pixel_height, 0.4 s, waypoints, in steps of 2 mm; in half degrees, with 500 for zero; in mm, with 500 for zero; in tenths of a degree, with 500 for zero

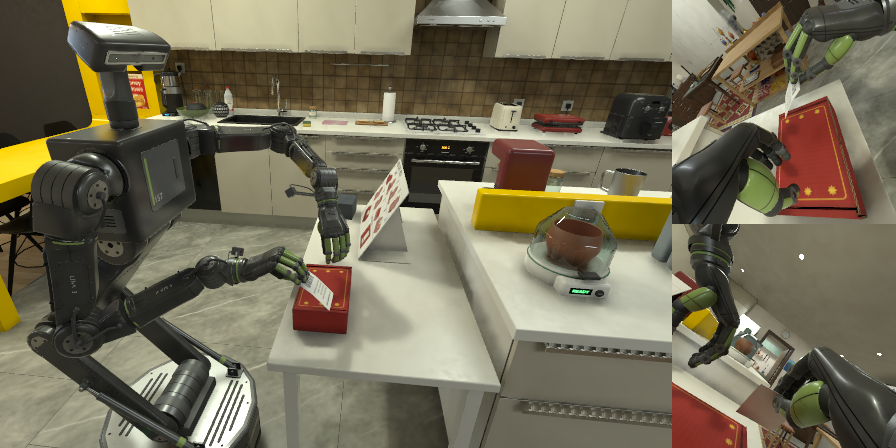R -70 490 733, 86 50 -5, 50 -87 -2, 0, tips 15 39 123, 21 51 125, 4 52 124, -12 53 122, -27 50 109. L -12 518 883, 0 100 0, -29 0 96, 33, tips 15 -23 124, 21 -71 126, 4 -71 125, -13 -72 122, -27 -74 109. Base. Camera 1394, 1 43 90, 100 -2 0

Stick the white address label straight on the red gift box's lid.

R310257453499497495500t500503499i500497499m500498499r500500500l500500500 L334248444503540503501t500500500i500500500m500500500r500500500l500500500 B500500500
